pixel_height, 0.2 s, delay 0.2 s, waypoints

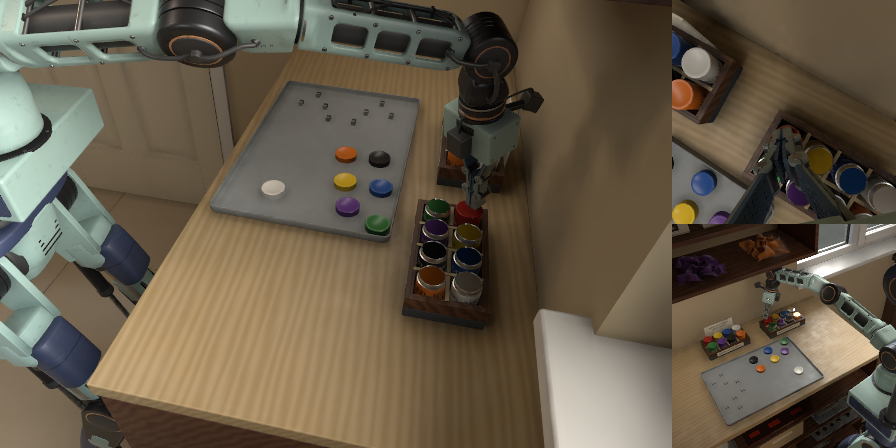R 250 542 646, 19 97 12, 55 0 -84, 0. Base. Camera 637, 2 69 73, 100 -3 0

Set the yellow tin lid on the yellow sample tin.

R439173114500500499558 B500500500
